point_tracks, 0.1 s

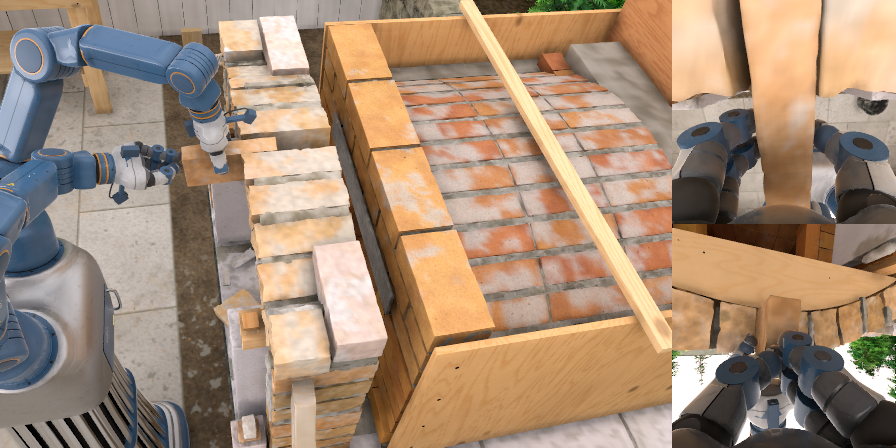R -332 -119 1224, 82 -11 57, -46 -72 52, 0, tips 0 -7 115, 17 4 118, -16 4 118. L -234 -140 1238, 7 59 81, 22 78 -59, 36, tips 0 31 117, 16 -27 117, -14 -28 117. Camera 1513, 9 -61 -78
0: (107.7, 167.3, 1.156)
1: (170.9, 167.1, 1.219)
2: (167.7, 160.4, 1.229)
3: (0.000, -0.007, 0.115)
4: (0.017, 0.004, 0.118)
5: (-0.016, 0.004, 0.118)
10: (205.1, 110.3, 1.141)
11: (220.8, 163.9, 1.222)
12: (217.9, 144.1, 1.254)
13: (0.000, 0.031, 0.117)
14: (0.016, -0.027, 0.117)
15: (-0.014, -0.028, 0.117)

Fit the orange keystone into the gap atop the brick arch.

0: (113.4, 166.8, 1.158)
1: (176.2, 167.1, 1.222)
2: (173.0, 160.3, 1.232)
3: (0.000, -0.008, 0.116)
4: (0.016, 0.006, 0.119)
5: (-0.016, 0.006, 0.119)
10: (205.1, 103.2, 1.128)
11: (221.5, 161.7, 1.203)
12: (217.4, 134.3, 1.248)
13: (0.000, 0.044, 0.116)
14: (0.015, -0.041, 0.117)
15: (-0.015, -0.042, 0.117)
